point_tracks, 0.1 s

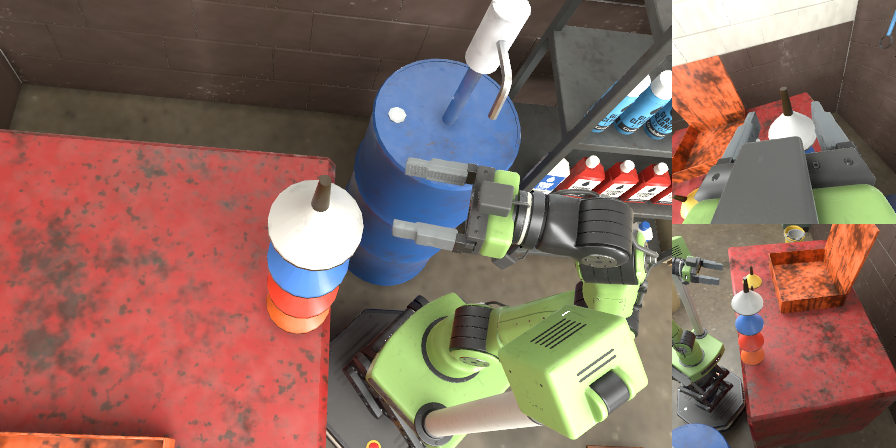R 89 -32 691, -97 -19 16, 24 -89 39, 75. Camera 1227, 12 -38 -92
0: (509.0, 215.1, 0.672)
1: (401.0, 231.7, 0.672)
2: (415.5, 163.5, 0.709)

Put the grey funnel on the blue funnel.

0: (516.5, 216.4, 0.671)
1: (408.3, 233.3, 0.672)
2: (422.4, 165.0, 0.708)
